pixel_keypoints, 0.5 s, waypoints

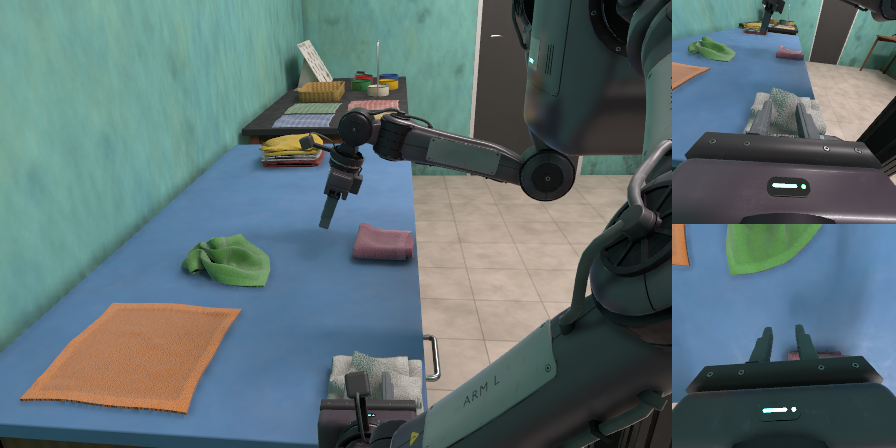R -22 -12 1061, -31 86 40, 6 -40 91, 32. L 44 212 666, 8 -24 97, 100 -2 -8, 34. Base. Camera 1285, -4 -91 -41

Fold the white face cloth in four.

R506414500488498500490483500 L528827423551750441508750441 B500500500
